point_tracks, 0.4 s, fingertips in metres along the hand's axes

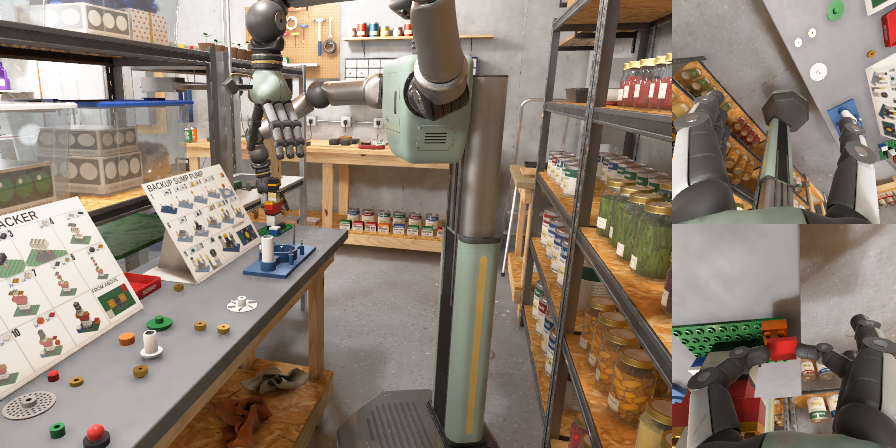R -243 -43 1958, 22 95 20, 31 -26 91, 25, tips 0 -24 129, 23 80 144, 0 19 131, -23 80 144. L -133 -154 1005, -1 97 26, -62 -21 75, 126, tips 0 76 145, 23 -74 147, 0 -74 147, -23 -74 147. Base. Camera 502, 1 -97 -25
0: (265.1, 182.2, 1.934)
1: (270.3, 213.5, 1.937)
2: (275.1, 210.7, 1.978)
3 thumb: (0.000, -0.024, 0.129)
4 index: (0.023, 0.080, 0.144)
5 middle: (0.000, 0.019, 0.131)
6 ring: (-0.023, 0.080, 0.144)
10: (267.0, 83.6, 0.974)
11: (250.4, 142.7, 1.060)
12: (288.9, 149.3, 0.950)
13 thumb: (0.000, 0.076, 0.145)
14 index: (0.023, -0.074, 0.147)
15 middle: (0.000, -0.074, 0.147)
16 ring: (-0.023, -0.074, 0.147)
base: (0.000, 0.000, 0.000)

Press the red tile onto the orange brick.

0: (265.5, 186.3, 1.928)
1: (270.4, 217.4, 1.940)
2: (273.7, 215.5, 1.967)
3 thumb: (0.000, -0.020, 0.127)
4 index: (0.023, 0.078, 0.145)
5 middle: (0.000, 0.013, 0.129)
6 ring: (-0.023, 0.078, 0.145)
10: (267.2, 83.4, 0.974)
11: (250.7, 142.5, 1.060)
12: (289.1, 149.1, 0.950)
